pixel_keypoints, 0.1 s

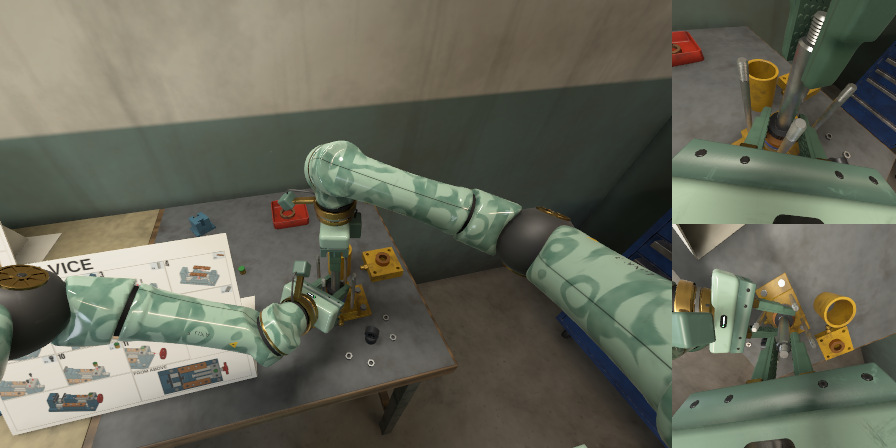R -1 71 566, 0 73 69, 2 -69 73, 19. L -1 135 627, 48 -18 86, 84 38 -39, 36. Base. Head -13 44. Camera 620, 0 -73 -69

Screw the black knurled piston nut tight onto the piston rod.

R499486503499562509498545494 L468625504503592514494587492 B500500500
